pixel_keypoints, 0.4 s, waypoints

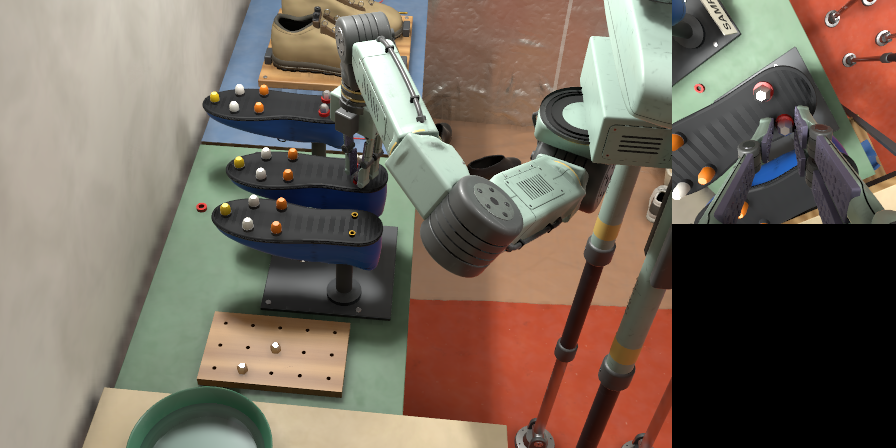R 39 -91 1393, 0 72 70, 78 43 -44, 22. Base. Camera 1869, 0 -71 -70

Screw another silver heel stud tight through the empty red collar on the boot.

R524327500517412497527420503 B500500500
